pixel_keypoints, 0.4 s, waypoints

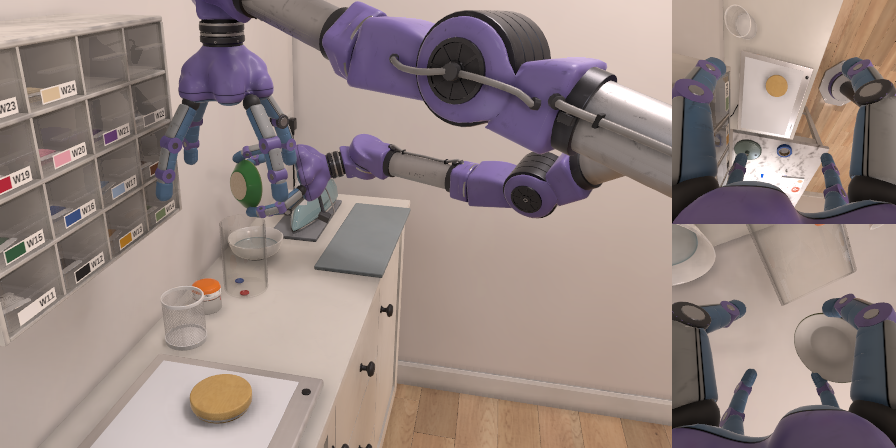R -191 -85 1389, -97 25 1, -19 -70 -69, 144, tips 0 -81 179, 82 -1 179, -1 83 179, -81 0 179. L -153 -78 899, 0 92 40, 71 -28 64, 195, tips 0 110 179, 110 0 179, 0 -110 179, -110 0 179. Camera 693, 0 -92 -39

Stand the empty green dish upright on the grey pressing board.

R480375509449437522422395513i475517497m517477498r500500500 L390297500
